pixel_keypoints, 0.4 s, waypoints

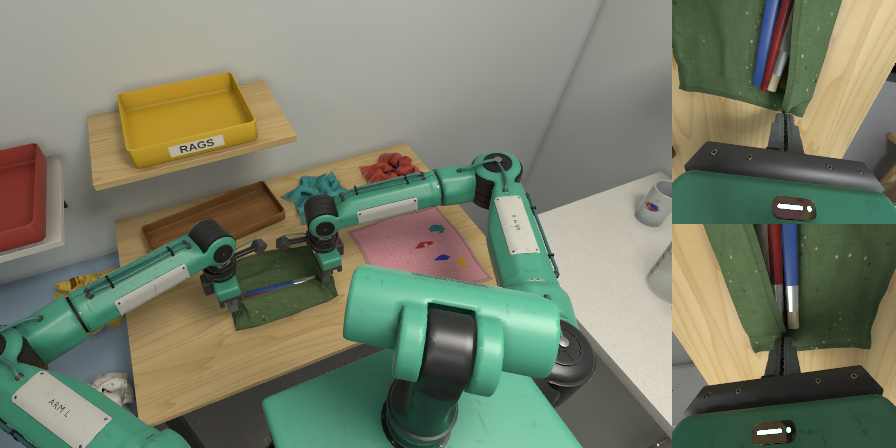R -28 128 1085, 1 70 71, -38 -66 65, 3. L -234 183 998, 2 71 71, 39 64 -66, 3. Base. Camera 921, 1 -67 -74

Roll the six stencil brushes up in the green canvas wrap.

R486528500491587492484565507 L385569500397627498395611502 B500500500
